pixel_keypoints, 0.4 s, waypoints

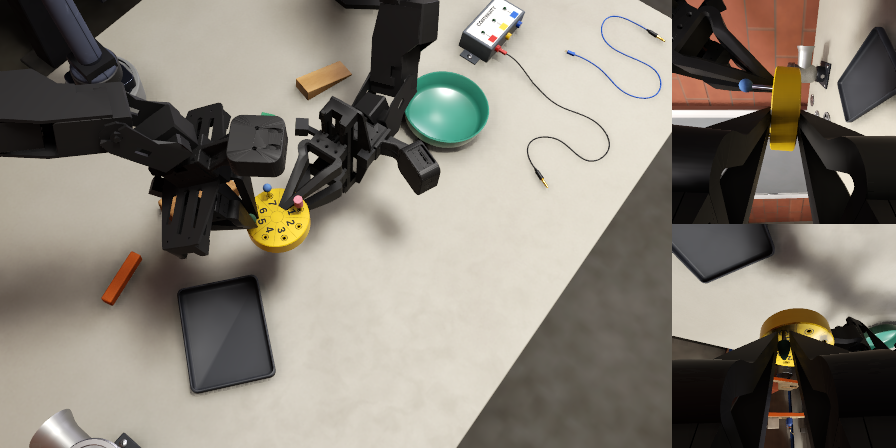R -90 -6 715, 46 40 79, 7 -90 42, 9. L -48 -20 746, -58 74 -34, 1 43 90, 17. Camera 807, 4 -43 -90

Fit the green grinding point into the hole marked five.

R342412500413517497417468502 L517359500457481497454461503
